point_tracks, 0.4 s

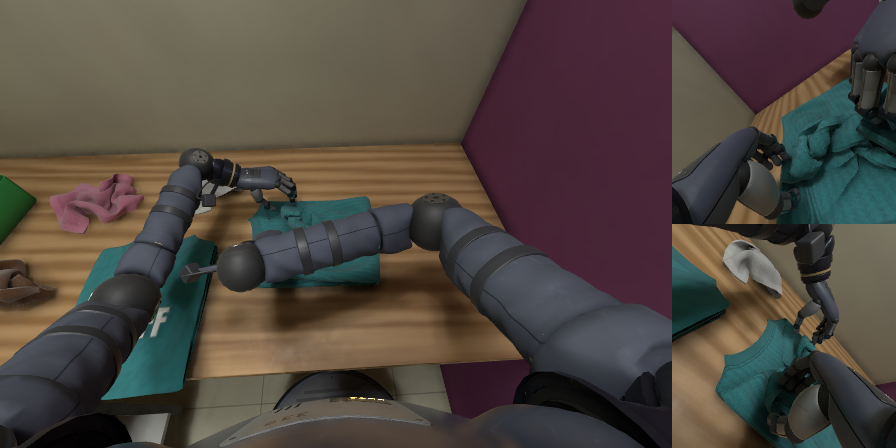R -142 93 614, 12 57 81, -11 -81 58, 41, tips 15 19 124, 21 75 125, 4 75 125, -13 75 122, -27 77 109. L -148 -55 721, 33 53 78, -93 35 15, 40, tips 15 -19 124, 21 -74 125, 4 -74 125, -13 -75 122, -28 -77 109. Base. Head -5 54. Camera 610, 0 -58 -81
0: (255.0, 235.7, 0.516)
1: (273.6, 275.0, 0.596)
2: (274.2, 251.6, 0.632)
3: (0.015, 0.019, 0.124)
4: (0.021, 0.075, 0.125)
5: (0.004, 0.075, 0.125)
6: (-0.013, 0.075, 0.122)
7: (-0.027, 0.077, 0.109)
10: (256.2, 173.1, 0.627)
11: (271.1, 206.8, 0.725)
12: (290.8, 198.9, 0.716)
13: (0.015, -0.019, 0.124)
14: (0.021, -0.074, 0.125)
15: (0.004, -0.074, 0.125)
16: (-0.013, -0.075, 0.122)
17: (-0.028, -0.077, 0.109)
base: (0.000, 0.000, 0.000)
head: (-0.079, 0.951)

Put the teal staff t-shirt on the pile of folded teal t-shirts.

0: (262.1, 226.9, 0.487)
1: (275.2, 269.8, 0.568)
2: (275.3, 245.6, 0.602)
3: (0.015, 0.019, 0.125)
5: (0.004, 0.074, 0.125)
7: (-0.028, 0.076, 0.109)
10: (255.3, 162.1, 0.602)
11: (267.2, 198.9, 0.701)
12: (288.2, 191.7, 0.695)
base: (0.000, 0.000, 0.001)
